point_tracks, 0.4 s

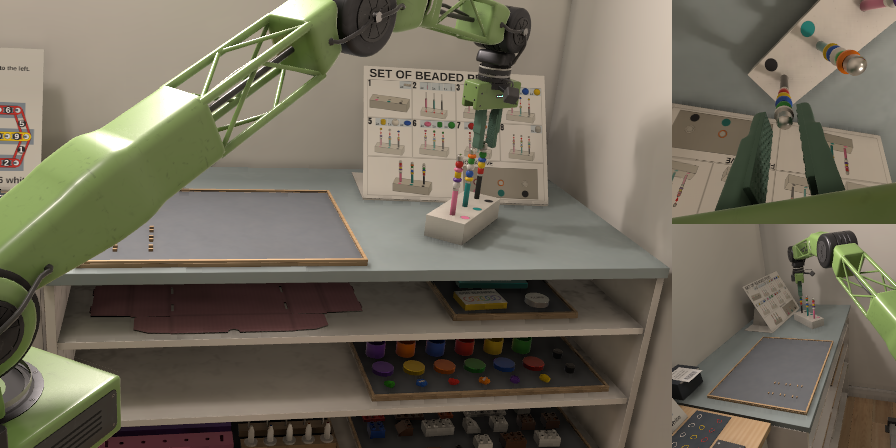R 301 -154 1685, -8 93 35, -85 12 -51, 24. Base. Camera 579, 8 -93 -35
0: (491.1, 89.1, 1.643)
1: (490.8, 146.6, 1.696)
2: (474.3, 148.2, 1.673)
base: (0.000, 0.000, 0.000)

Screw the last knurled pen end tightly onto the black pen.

0: (492.8, 59.3, 1.624)
1: (492.5, 118.4, 1.677)
2: (475.9, 119.7, 1.655)
